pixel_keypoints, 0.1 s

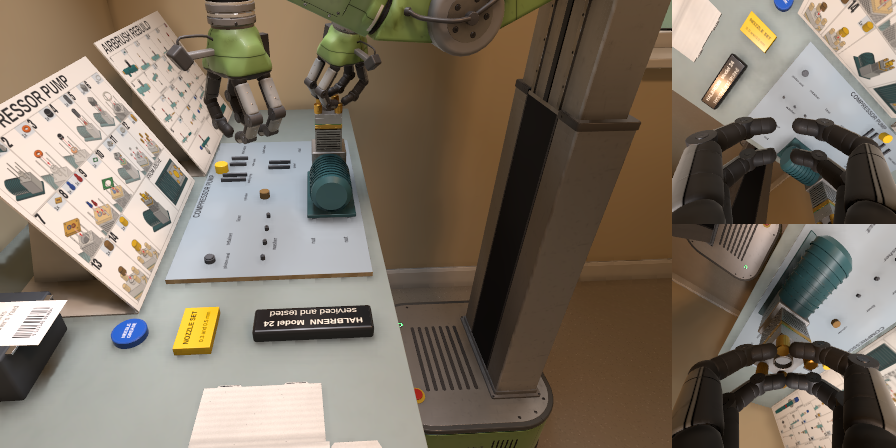R -6 -241 876, -18 69 70, -76 36 -54, 11, tips 18 -14 130, 18 13 130, -18 8 130, -18 -6 129. L -129 -125 636, 0 84 55, -69 -40 61, 15, tips 19 15 131, 18 -16 131, -18 -15 130, -18 15 130. Base. Camera 1278, 0 -84 -55

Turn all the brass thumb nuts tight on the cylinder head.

R506228500502312502488318499t499497501i500502500m500504501r500495500 L398239501402364501416374501t500500500i500500500m500501500r500500500 B500500500
